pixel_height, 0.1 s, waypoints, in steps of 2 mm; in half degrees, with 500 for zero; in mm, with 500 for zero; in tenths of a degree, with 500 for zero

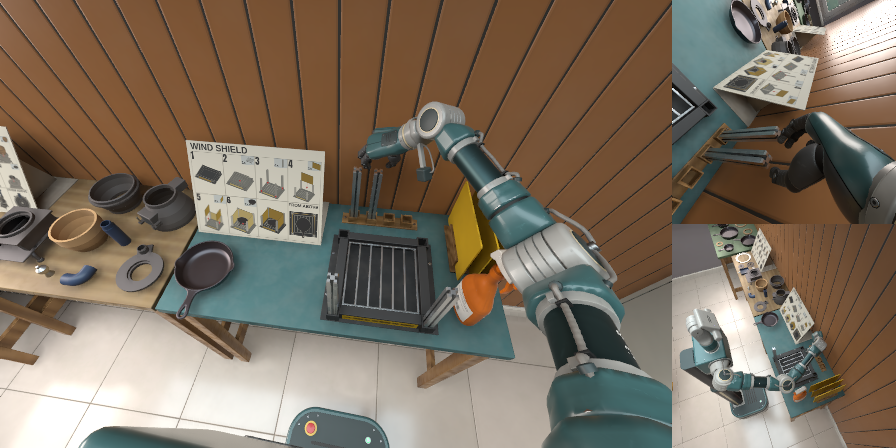R 115 491 579, 7 89 45, -99 1 13, 38, tips 15 20 124, 23 73 125, 6 73 126, -10 40 66, -22 39 59. Base. Camera 1560, 0 80 61, 100 0 0

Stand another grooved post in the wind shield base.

R379163529501500500501t499499500i500500500m500500500r500500500l500500500 B500499500
